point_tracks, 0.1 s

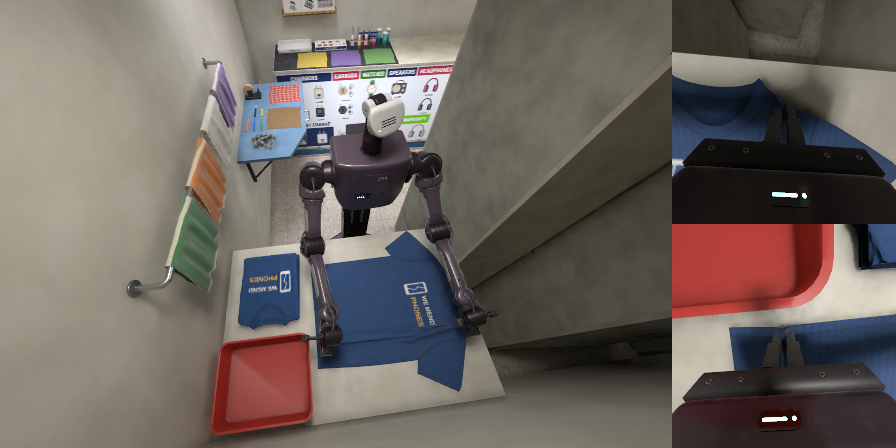R -67 517 1058, -24 53 81, -12 -85 52, 7. L 573 448 1088, 27 48 84, 11 85 -52, 7. Base. Camera 1212, -2 -52 -85
0: (325.3, 338.3, 0.960)
1: (319.8, 345.9, 1.050)
2: (319.2, 339.0, 1.065)
10: (468.6, 319.5, 0.988)
11: (464.8, 326.7, 1.081)
12: (462.5, 320.3, 1.095)
base: (0.000, 0.000, 0.000)

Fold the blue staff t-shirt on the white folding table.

0: (325.0, 338.1, 0.949)
1: (319.5, 345.9, 1.039)
2: (318.9, 338.8, 1.053)
10: (470.1, 319.0, 0.977)
11: (466.1, 326.3, 1.070)
12: (463.7, 319.7, 1.084)
